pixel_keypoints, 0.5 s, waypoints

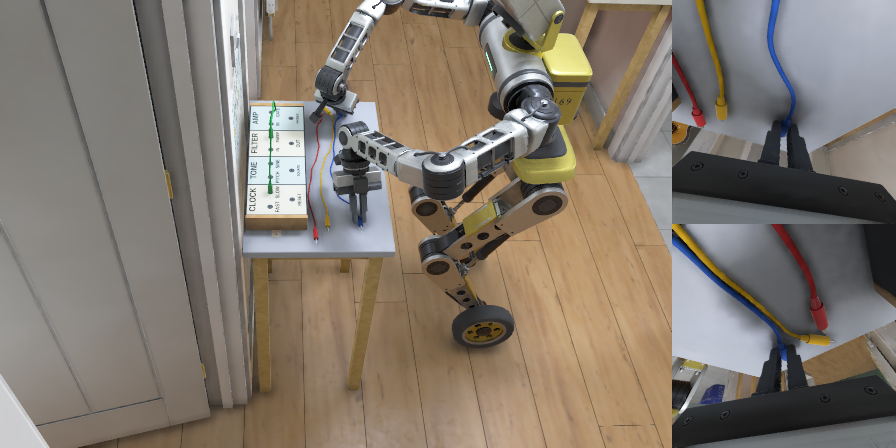R 17 -322 1945, 17 22 96, -90 -37 24, 10. L 58 -16 1691, 7 93 35, 97 -15 20, 10. Base. Camera 1293, 6 -64 -76

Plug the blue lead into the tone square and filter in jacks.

R497261459501307457494303456 L520385449520449468512450468 B500500500
